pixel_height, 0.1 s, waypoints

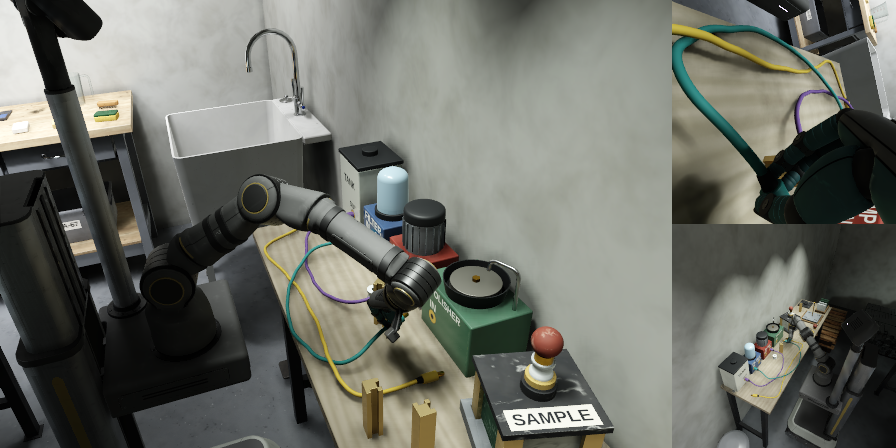R 74 690 797, 27 93 23, -68 2 73, 12, tips 13 27 104, 18 51 105, 3 53 105. Base. Camera 766, -2 50 87, 100 5 0

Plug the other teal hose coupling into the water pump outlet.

R384295130501498501488t502516495i499488496m501495498 B500500500
